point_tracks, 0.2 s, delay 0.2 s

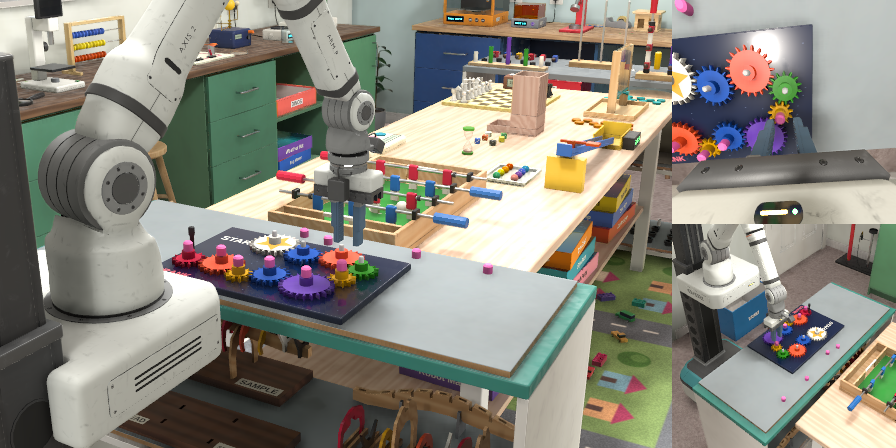R 21 22 1497, 0 94 34, 87 17 -46, 27. Base. Camera 637, 0 -94 -34
0: (347.4, 168.9, 1.456)
1: (335.4, 233.2, 1.508)
2: (359.3, 237.8, 1.486)
base: (0.000, 0.000, 0.000)

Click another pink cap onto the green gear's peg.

0: (394.1, 163.6, 1.480)
1: (380.6, 227.2, 1.531)
2: (404.8, 231.7, 1.510)
